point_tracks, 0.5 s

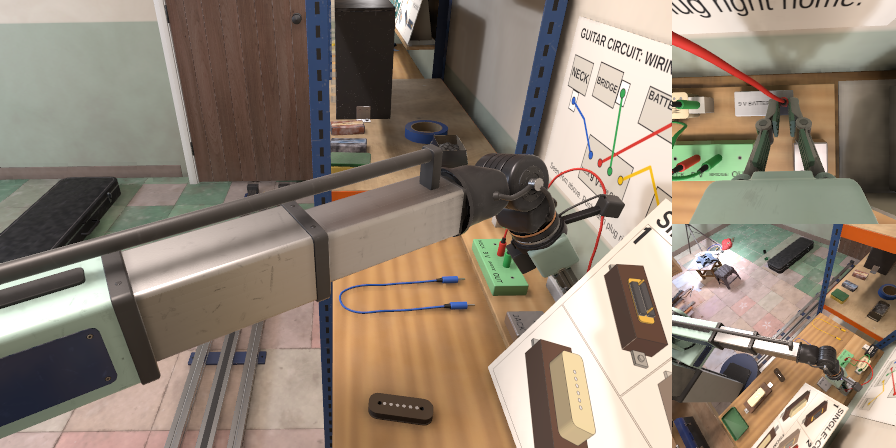R 351 102 687, 58 69 43, 1 53 -85, 11. Base. Camera 510, -1 -85 -53
0: (541.1, 237.5, 0.635)
1: (568.5, 285.5, 0.700)
2: (577.8, 299.1, 0.674)
base: (0.000, 0.000, 0.000)

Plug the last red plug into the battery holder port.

0: (540.5, 235.9, 0.634)
1: (566.2, 282.1, 0.704)
2: (578.5, 300.3, 0.669)
